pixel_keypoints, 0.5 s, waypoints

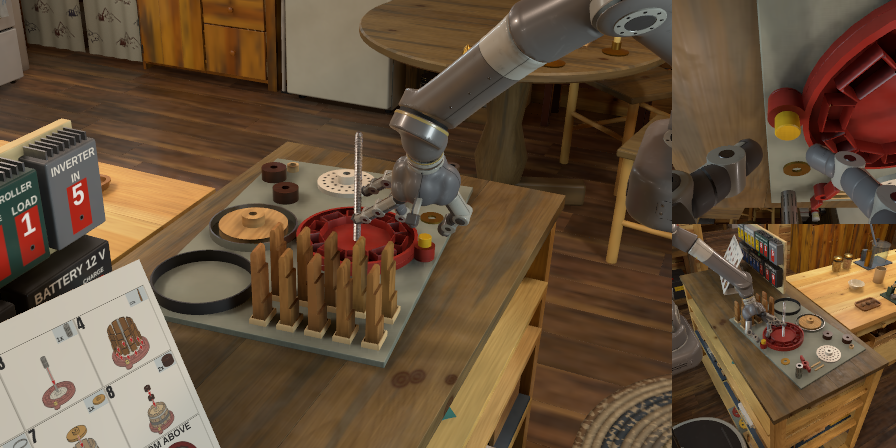R 163 -3 1556, 11 56 82, -93 -22 28, 35, tips 0 -30 176, 30 121 161, 0 29 178, -30 124 157. Base. Camera 806, 1 -89 -46

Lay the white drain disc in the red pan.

R620360521632425525592419518t500490500i500504496m500509500r500500500 B500500500
